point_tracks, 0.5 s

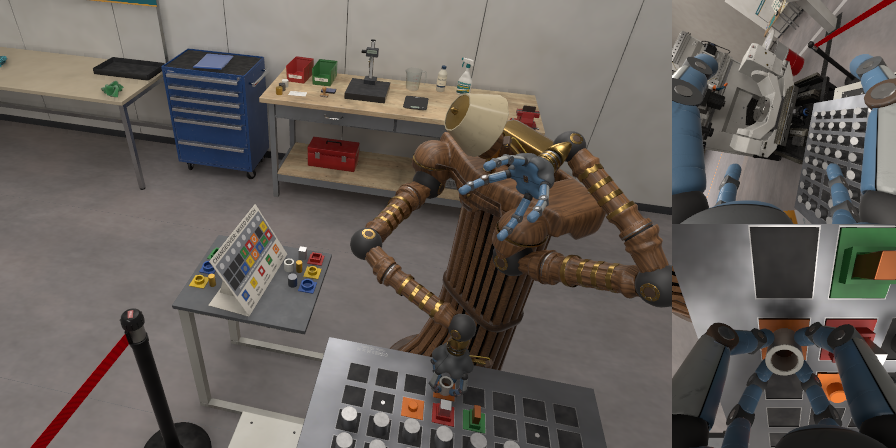R 369 535 1641, -3 79 61, -84 30 -45, 42, tips 0 -31 180, 31 0 180, 0 31 180, -30 0 180. L 404 -55 1232, -79 54 -29, -52 -34 78, 195, tips 0 110 179, 110 0 179, 0 -110 179, -110 0 179. Base. Camera 2346, 3 -79 -61
0: (451.4, 360.3, 1.568)
1: (451.7, 378.5, 1.655)
2: (438.1, 386.8, 1.627)
3: (0.000, -0.031, 0.180)
4: (0.031, 0.000, 0.180)
5: (0.000, 0.031, 0.180)
6: (-0.030, 0.000, 0.180)
10: (527.6, 176.6, 1.267)
11: (464.4, 189.0, 1.317)
12: (531.3, 215.2, 1.148)
13: (0.000, 0.110, 0.179)
14: (0.110, 0.000, 0.179)
15: (0.000, -0.110, 0.179)
16: (-0.110, 0.000, 0.179)
base: (0.000, 0.000, 0.000)

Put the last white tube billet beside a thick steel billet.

0: (449.5, 347.0, 1.542)
1: (447.9, 367.4, 1.625)
2: (438.1, 373.2, 1.605)
3: (0.000, -0.013, 0.171)
4: (0.006, 0.000, 0.168)
5: (0.000, 0.005, 0.167)
6: (-0.007, 0.000, 0.167)
10: (527.7, 176.8, 1.267)
11: (464.4, 189.1, 1.316)
12: (531.3, 215.4, 1.148)
